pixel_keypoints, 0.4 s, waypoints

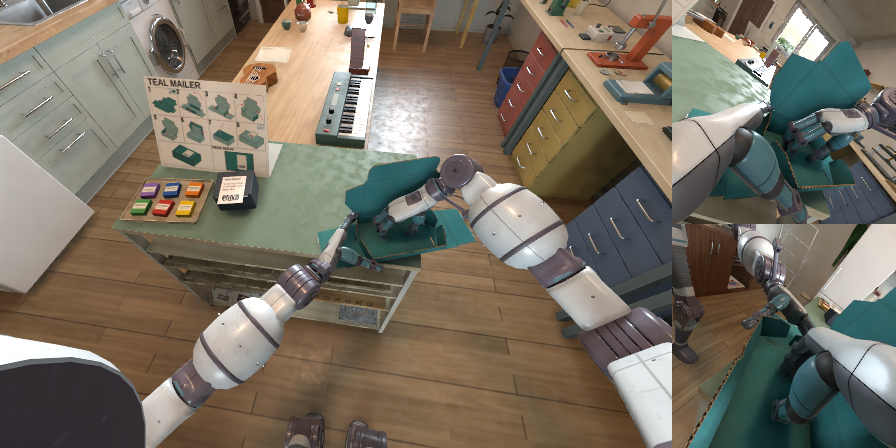R 185 25 813, -5 58 81, -100 3 -8, 55, tips 23 21 154, 30 95 155, 6 96 155. L 105 64 775, 94 8 34, 15 81 -57, 119, tips 22 14 152, 38 -177 119, 7 -181 134. Base. Head 8 55. Camera 1504, 0 -57 -82

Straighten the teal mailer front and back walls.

R569477515571512515545513511t491498499i500500500m500499500 L497523511540555516530499508t500500500i498501501m500500500 E500499
